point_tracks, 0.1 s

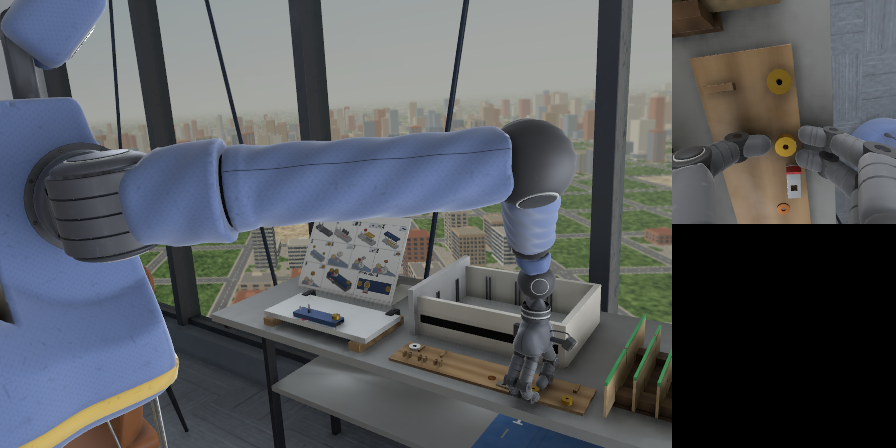R 442 376 1193, 7 97 23, -76 20 -62, 30, tips 0 -27 158, 15 25 160, -15 25 160. Base. Camera 684, -8 -97 -23
0: (534.2, 342.2, 1.165)
1: (539.1, 387.4, 1.208)
2: (527.4, 396.2, 1.178)
3: (0.000, -0.027, 0.158)
4: (0.015, 0.025, 0.160)
5: (-0.015, 0.025, 0.160)
base: (0.000, 0.000, 0.000)

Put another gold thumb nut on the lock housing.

0: (534.2, 342.2, 1.165)
1: (538.4, 387.9, 1.206)
2: (528.0, 395.6, 1.179)
3: (0.000, -0.022, 0.158)
4: (0.015, 0.020, 0.160)
5: (-0.015, 0.020, 0.160)
